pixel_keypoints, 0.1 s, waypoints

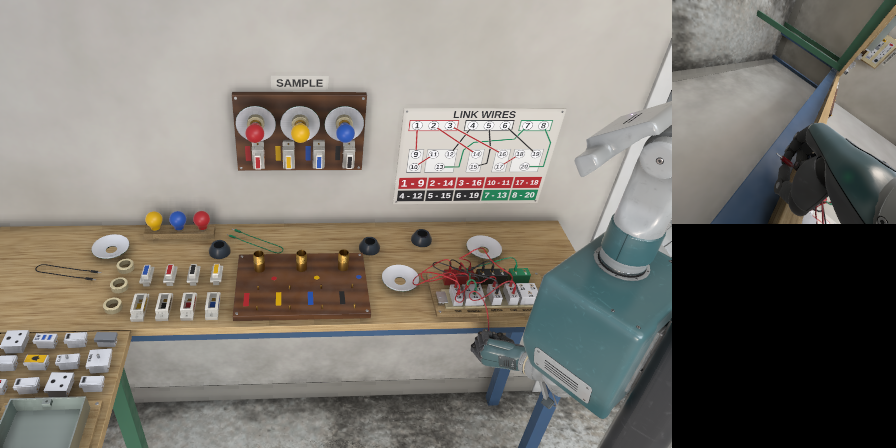R 372 275 1461, -8 -47 88, -98 21 2, 0, tips 18 39 105, 19 55 106, 6 43 68, -9 40 62, -21 40 56. Base. Camera 1916, 3 -78 -63

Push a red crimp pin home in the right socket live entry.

R664712500653661500642665500t500493501i498509501m500500505r500500504l500500504 B500501500
